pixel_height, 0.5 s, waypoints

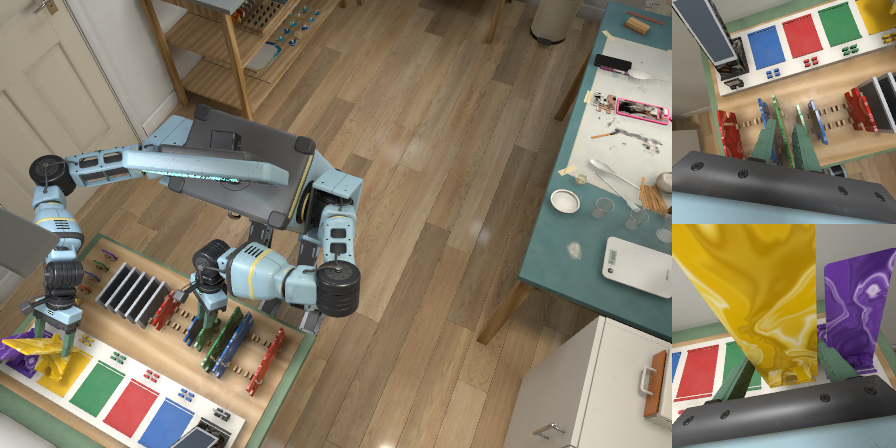R -761 1269 392, -30 68 -67, -91 0 41, 81. L -349 1207 439, -25 89 -39, -59 19 79, 24. Base. Camera 1417, -1 86 51, 100 1 0

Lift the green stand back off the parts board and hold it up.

R050348142499503501490 L218311177529468491500 B499500500
